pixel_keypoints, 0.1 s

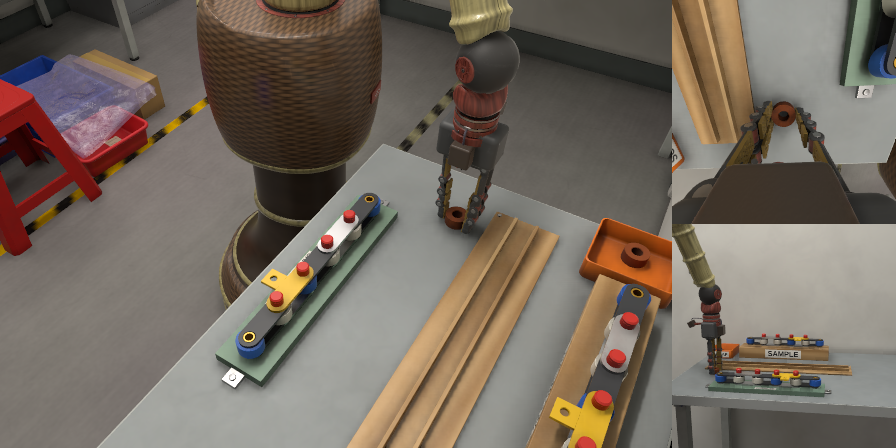R 204 -21 957, 1 70 71, -84 -38 39, 36. Base. Camera 1481, -1 -70 -72

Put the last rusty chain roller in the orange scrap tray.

R639384479640478483615462480 B500500500
